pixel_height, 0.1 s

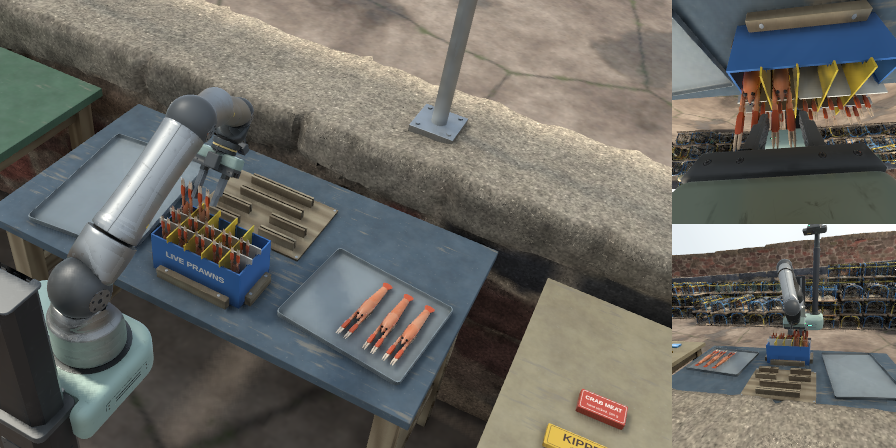R -195 1208 1396, -30 77 -56, 89 1 -46, 43. Base. Camera 1401, 7 67 74, 99 -11 0

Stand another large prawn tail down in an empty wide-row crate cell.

R204197193500500500505 B500500500
